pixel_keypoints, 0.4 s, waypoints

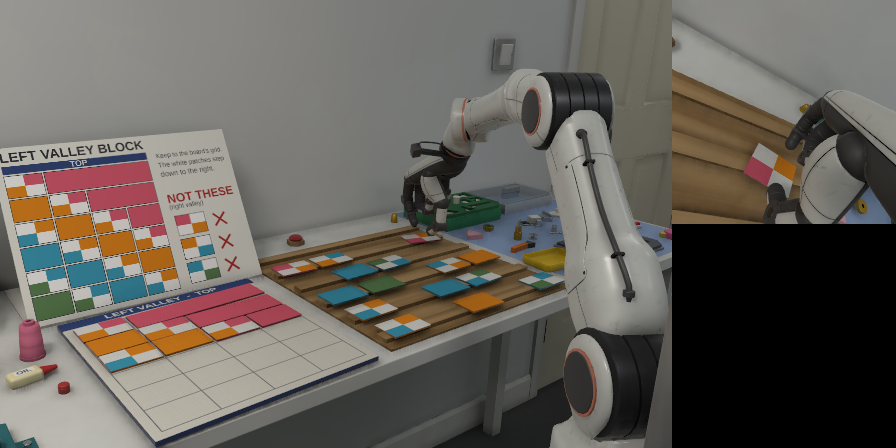R 192 11 1473, 0 96 28, -38 -26 89, 34, tips 22 28 161, 22 105 162, 9 62 105, -14 57 94, -30 55 85. Base. Camera 479, 2 -95 -30

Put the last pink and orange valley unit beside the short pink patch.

R586427499590511499578501499t500500499i500500501m500500500l500500499
